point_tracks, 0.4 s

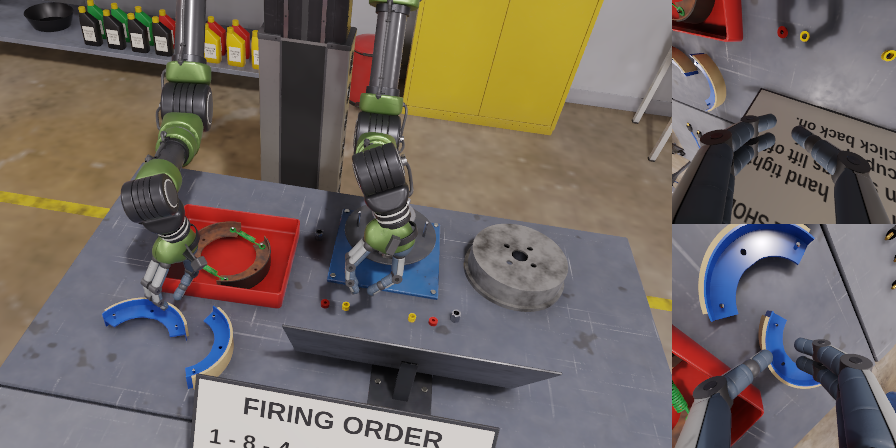R -323 140 1120, -23 89 40, -59 20 -79, 24, tips 0 -21 146, 12 20 146, -12 20 147. L 52 114 1065, -37 81 45, 93 31 20, 16, tips 0 17 145, 12 -17 147, -12 -16 146. Base. Camera 1821, 7 -74 -67
0: (175.7, 241.3, 1.072)
1: (177.3, 292.1, 1.138)
2: (158.9, 298.9, 1.103)
3: (0.000, -0.021, 0.146)
4: (0.012, 0.020, 0.146)
5: (-0.012, 0.020, 0.147)
10: (390.5, 232.2, 1.012)
11: (372.5, 287.6, 1.069)
12: (354.3, 281.8, 1.062)
13: (0.000, 0.017, 0.145)
14: (0.012, -0.017, 0.147)
15: (-0.012, -0.016, 0.146)
base: (0.000, 0.000, 0.000)

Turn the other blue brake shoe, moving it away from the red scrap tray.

0: (183.8, 259.2, 1.098)
1: (185.8, 303.1, 1.174)
2: (166.9, 310.4, 1.143)
10: (390.5, 232.4, 1.012)
11: (372.5, 287.7, 1.069)
12: (354.2, 281.9, 1.062)
15: (-0.012, -0.016, 0.147)
